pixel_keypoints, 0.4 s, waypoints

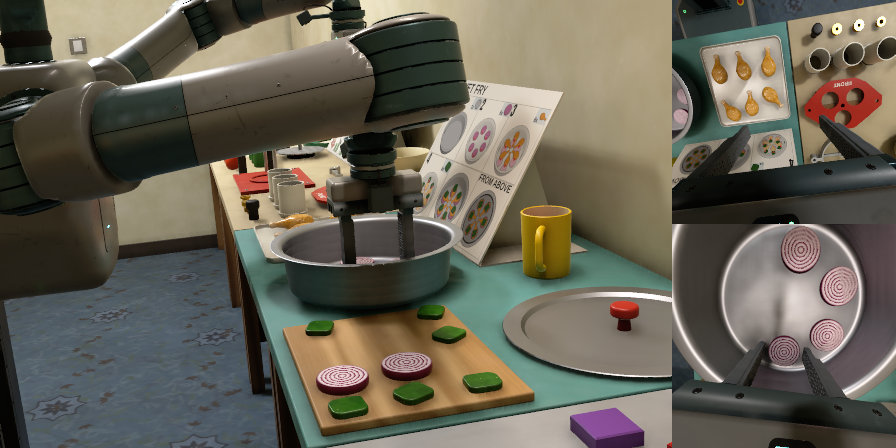R 64 93 1165, 7 97 24, 98 -12 17, 69. L 36 -218 1599, 7 97 24, -20 -22 96, 128. Base. Camera 391, -7 -97 -24

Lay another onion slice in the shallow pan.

R537401462511531466573523459 L513245500 B500500500
